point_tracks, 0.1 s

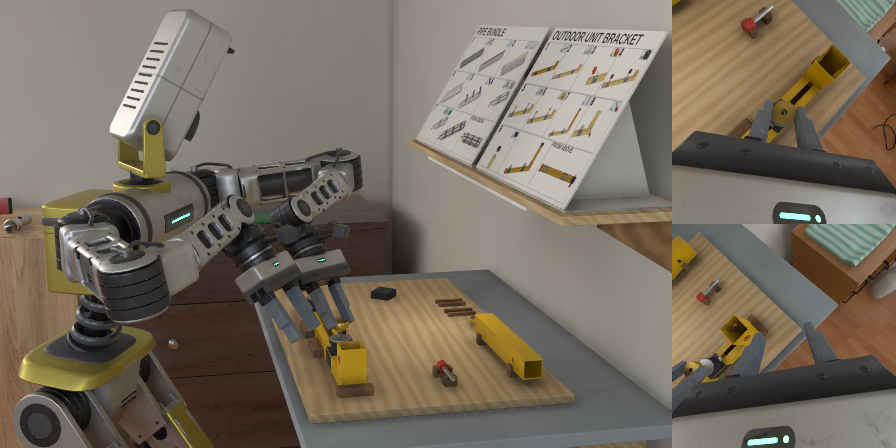R -52 164 1542, 56 83 -7, -41 20 -89, 56. L 5 169 1729, 41 88 -24, -72 16 -67, 31. Base. Camera 1431, -1 -98 -21
0: (259.9, 263.6, 1.551)
1: (312.1, 319.9, 1.576)
2: (290.9, 334.1, 1.508)
10: (310.3, 258.3, 1.758)
11: (327.5, 321.7, 1.712)
12: (348.3, 315.3, 1.746)
base: (0.000, 0.000, 0.000)

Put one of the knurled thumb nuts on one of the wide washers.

0: (259.9, 263.6, 1.551)
1: (312.2, 319.9, 1.576)
2: (291.0, 334.0, 1.508)
10: (310.4, 260.2, 1.759)
11: (329.6, 323.0, 1.716)
12: (346.3, 317.8, 1.743)
base: (0.000, 0.000, 0.001)
